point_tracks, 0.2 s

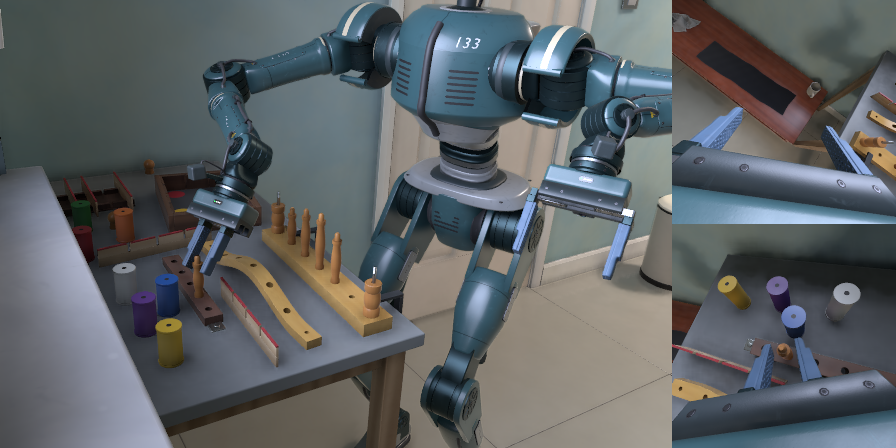R -230 68 1078, -39 90 -18, -83 -26 49, 31. L 308 44 872, -38 91 -17, -83 -26 50, 110. Base. Camera 586, 5 -91 -41
0: (228.0, 199.4, 1.100)
1: (208.8, 267.8, 1.065)
2: (186.9, 259.0, 1.090)
10: (589.5, 176.6, 0.893)
11: (515.3, 242.7, 0.905)
12: (611.6, 269.7, 0.840)
base: (0.000, 0.000, 0.000)

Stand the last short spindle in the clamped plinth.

0: (225.2, 207.1, 1.099)
1: (205.9, 275.7, 1.065)
2: (184.0, 266.7, 1.089)
10: (589.5, 176.5, 0.893)
11: (515.4, 242.6, 0.905)
12: (611.7, 269.6, 0.840)
